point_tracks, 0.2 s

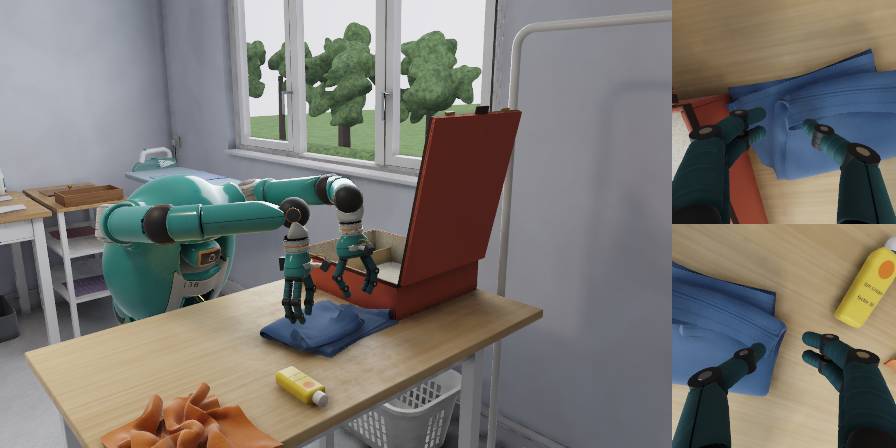R -77 206 1292, 8 98 16, -37 18 -91, 40, tips 0 -29 146, 12 28 147, -12 28 146. L 54 167 1422, 10 98 20, -87 18 -45, 39, tips 0 29 145, 12 -28 147, -12 -28 146. Base. Camera 624, -1 -97 -25
0: (297.2, 261.6, 1.272)
1: (307.1, 307.9, 1.319)
2: (296.2, 316.3, 1.264)
3: (0.000, -0.029, 0.146)
4: (0.012, 0.028, 0.147)
5: (-0.012, 0.028, 0.146)
10: (351.7, 242.8, 1.399)
11: (346.1, 291.1, 1.409)
12: (366.0, 285.6, 1.436)
13: (0.000, 0.029, 0.145)
14: (0.012, -0.028, 0.147)
15: (-0.012, -0.028, 0.146)
base: (0.000, 0.000, 0.000)

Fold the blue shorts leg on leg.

0: (294.0, 260.4, 1.280)
1: (301.8, 306.4, 1.329)
2: (293.7, 314.8, 1.272)
4: (0.012, 0.028, 0.146)
10: (349.2, 241.6, 1.412)
11: (343.0, 289.1, 1.427)
12: (364.0, 284.2, 1.448)
